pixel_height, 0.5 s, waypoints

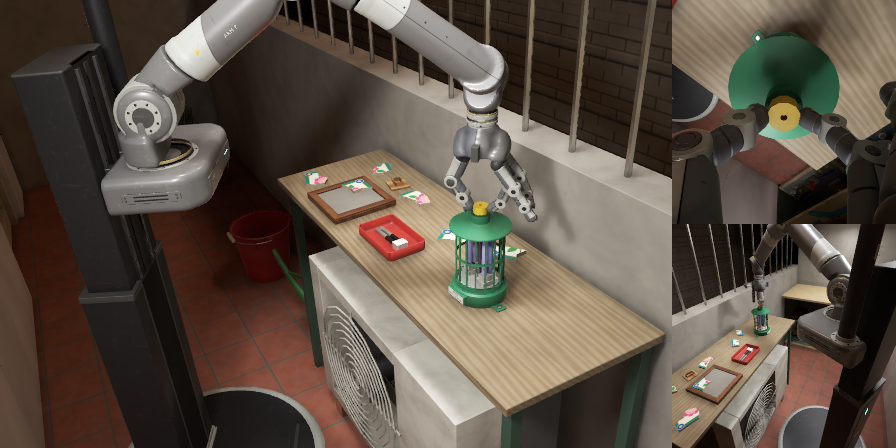R 239 651 1174, 0 100 -1, 92 0 -40, 25, tips 0 -26 175, 30 95 176, 0 23 177, -30 107 171. Base. Camera 883, -5 50 87, 100 10 0

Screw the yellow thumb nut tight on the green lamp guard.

R480201232500626499485t500514495i500500500m500479492r500500500 B500500500
